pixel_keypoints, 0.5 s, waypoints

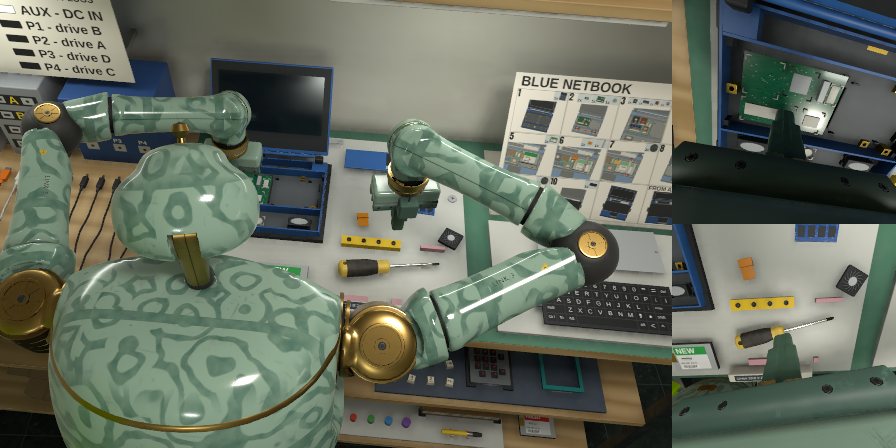R 113 -3 1090, -4 55 83, 100 -5 8, 0. L -206 -76 1244, -3 59 81, 100 8 -2, 0. Base. Camera 1842, 3 -60 -80

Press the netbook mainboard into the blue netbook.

L396389508407449507398448507 B500500500
